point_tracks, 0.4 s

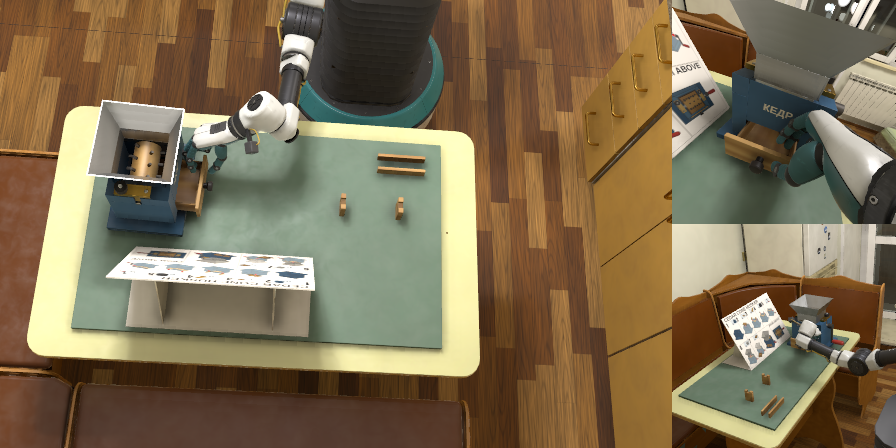R -316 -134 1862, -29 65 70, -96 -19 -22, 27, tips 15 26 124, 24 68 126, 6 68 125, -10 41 65, -21 39 59. Base. Camera 1817, 8 -34 -94
0: (211.1, 129.3, 1.778)
1: (211.8, 168.4, 1.867)
2: (192.1, 164.4, 1.857)
3: (0.015, 0.026, 0.124)
4: (0.024, 0.068, 0.126)
5: (0.006, 0.068, 0.125)
6: (-0.010, 0.041, 0.065)
7: (-0.021, 0.039, 0.059)
base: (0.000, 0.000, 0.000)

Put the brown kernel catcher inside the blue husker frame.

0: (211.8, 126.1, 1.762)
1: (212.6, 165.7, 1.852)
2: (192.6, 161.6, 1.841)
6: (-0.010, 0.040, 0.065)
